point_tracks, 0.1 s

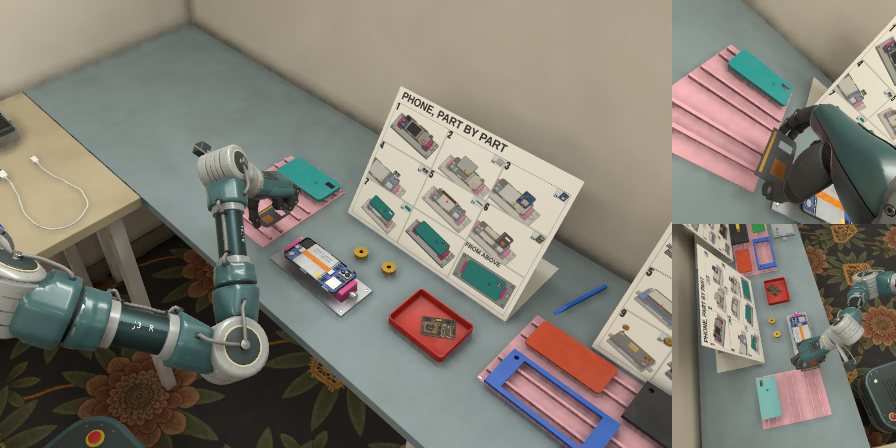R -132 -23 1304, 1 70 72, 72 -50 48, 66, tips 15 6 124, 24 87 125, 6 88 125, -10 42 58, -22 40 53. Base. Camera 1798, 0 -71 -71
0: (266.6, 168.1, 1.217)
1: (255.3, 222.4, 1.283)
2: (287.2, 201.8, 1.324)
3: (0.015, 0.006, 0.124)
4: (0.024, 0.087, 0.125)
5: (0.006, 0.088, 0.125)
6: (-0.010, 0.042, 0.058)
7: (-0.022, 0.040, 0.053)
base: (0.000, 0.000, 0.000)

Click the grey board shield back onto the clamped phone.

0: (284.7, 179.4, 1.186)
1: (274.9, 232.8, 1.254)
2: (301.5, 215.1, 1.289)
3: (0.015, 0.012, 0.125)
4: (0.024, 0.084, 0.125)
5: (0.006, 0.085, 0.125)
6: (-0.010, 0.041, 0.059)
7: (-0.021, 0.040, 0.053)
